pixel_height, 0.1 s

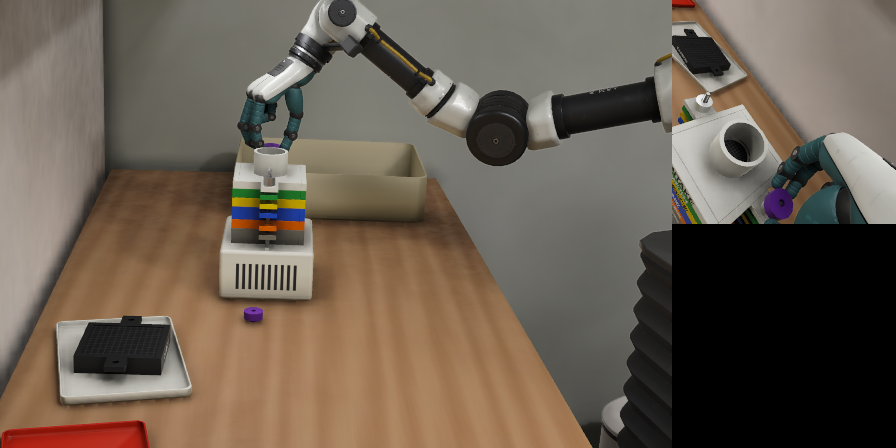R -80 417 1737, -1 100 0, -90 0 -44, 26, tips 15 27 124, 24 69 125, 6 68 125, -9 40 61, -21 40 55. Base. Camera 623, 1 30 95, 100 -5 0

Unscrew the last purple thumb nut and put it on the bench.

R272144206500543500507t499496500i500502500m500504500r500500502l500500502 B500500500
